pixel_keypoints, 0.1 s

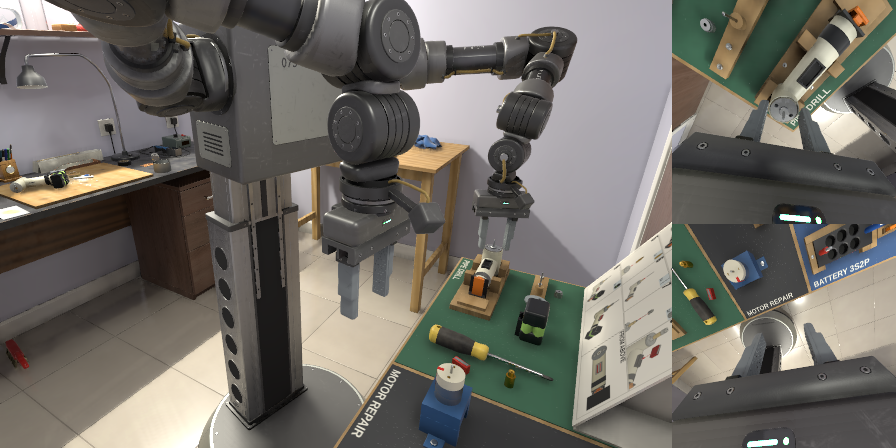R 37 89 509, -1 92 39, -65 29 -70, 54. L 359 44 932, 0 92 40, -99 -4 10, 43. Base. Camera 1291, 1 -92 -39

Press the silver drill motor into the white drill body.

R533470500 L664451498648524497665525500
